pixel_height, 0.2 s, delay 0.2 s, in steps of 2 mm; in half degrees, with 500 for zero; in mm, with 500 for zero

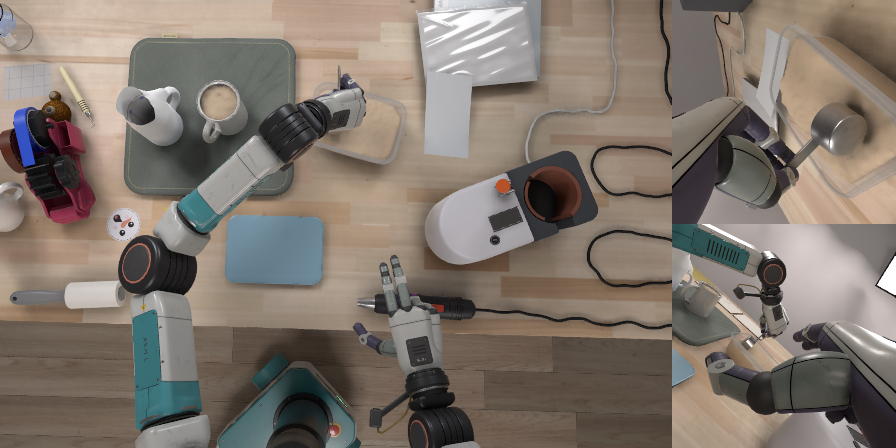R 94 871 -39, -10 87 49, -17 -50 85, 85, tips 82 26 99, 24 124 108, 4 129 114, -8 29 64, -16 31 56. L 0 940 348, -10 67 74, -97 -24 8, 0, tips 14 -43 121, 21 -56 121, 4 -52 123, -13 -49 120, -28 -50 106. Camera 1957, 0 99 11, 100 0 0

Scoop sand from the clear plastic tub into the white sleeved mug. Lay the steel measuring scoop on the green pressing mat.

R393302543500500500499t500501500i500500500m500500500r499500499l501500500 L351097501501500481500t500473484i499518493m501510495r502507496l500500500
